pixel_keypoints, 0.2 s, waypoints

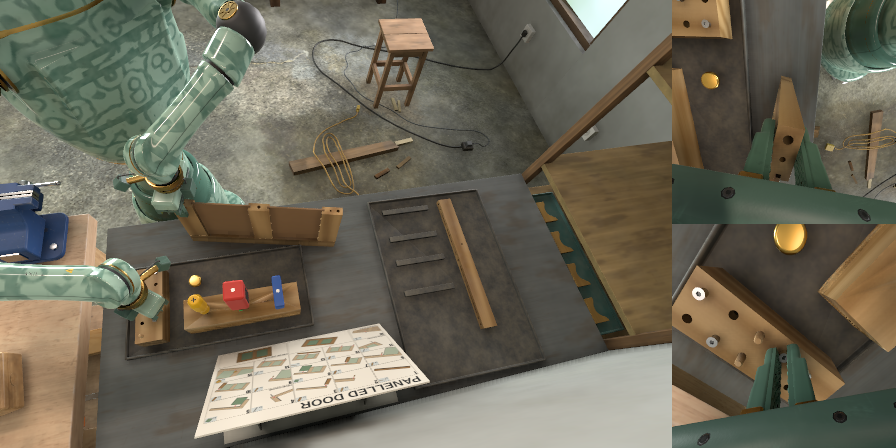R -434 198 836, -10 42 90, 90 42 -10, 8. L -360 -39 834, -11 42 90, 1 -91 42, 19. Base. Camera 961, 11 -42 -90

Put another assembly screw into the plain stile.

R297605503315620502322625503 L337428480351464477350475486 B500500500
